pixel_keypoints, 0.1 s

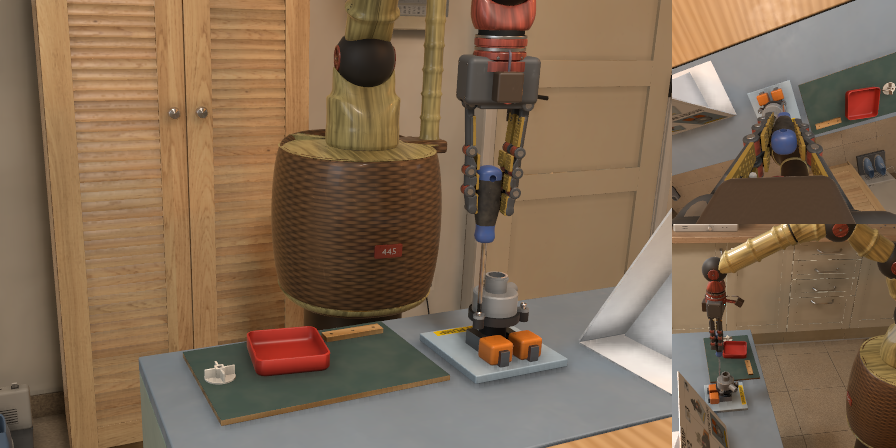R 198 -36 956, -2 96 29, -99 2 -14, 30. Base. Camera 445, 2 -97 -26

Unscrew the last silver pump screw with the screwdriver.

R659323503661457511640463493 B500500500
